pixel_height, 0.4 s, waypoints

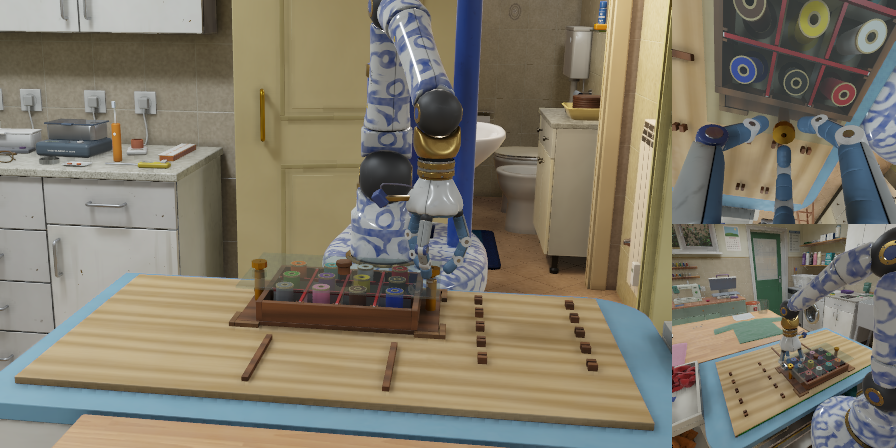R 162 405 1295, 0 100 0, 42 0 91, 38, tips 0 -28 147, 23 13 146, -22 13 147. Base. Camera 501, 0 25 97, 100 -1 0

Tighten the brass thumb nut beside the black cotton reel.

R431264096500496499494t500503500i500500500m500500500 B500500500
